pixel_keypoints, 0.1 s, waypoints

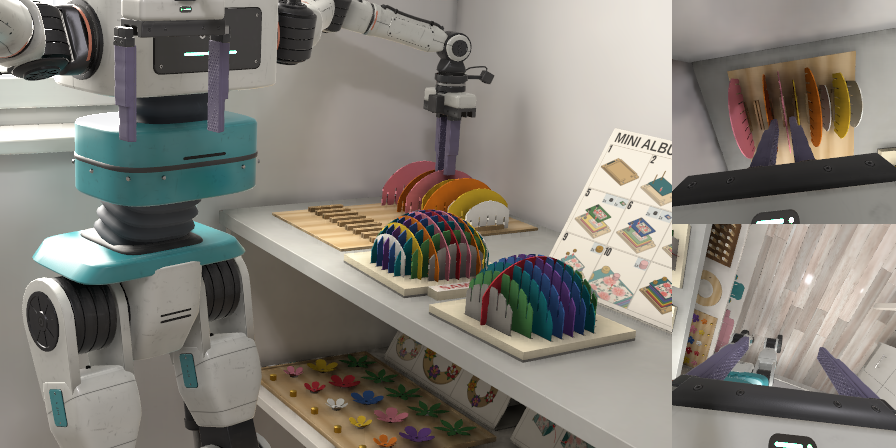R -211 -126 1450, -4 97 25, -72 14 -68, 128. L 234 -120 2403, -4 97 25, 48 23 -84, 21. Base. Camera 573, 4 -97 -25

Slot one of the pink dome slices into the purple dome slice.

R338215500 L611333500610417504605414496 B500500500
